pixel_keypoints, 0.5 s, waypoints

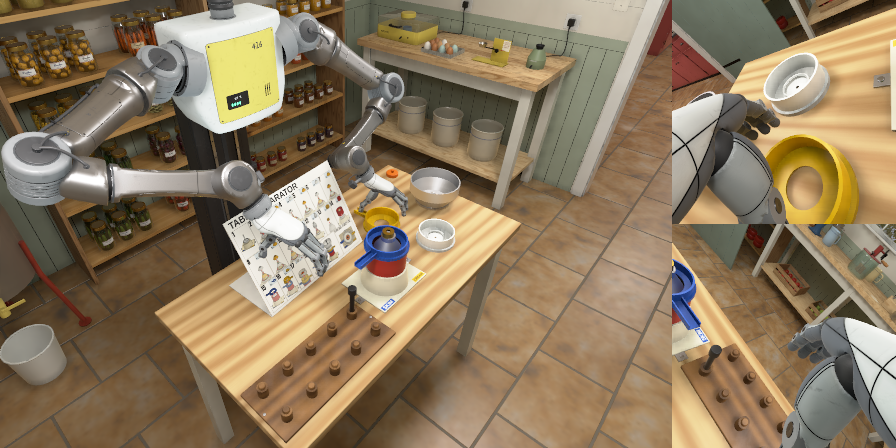R -97 81 999, 1 78 63, 95 19 -25, 104, tips 8 -21 127, 25 124 128, 7 125 128, -11 126 124. L 160 -39 1506, 1 77 63, -100 -3 5, 104, tips 7 22 127, 25 -124 127, 7 -125 128, -12 -125 124. Base. Camera 971, -1 -78 -63

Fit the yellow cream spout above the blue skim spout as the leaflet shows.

R453490500t500500500i500501500m500500500r500500500 L547449513527491512563491512t500500500i500499500 B500500500
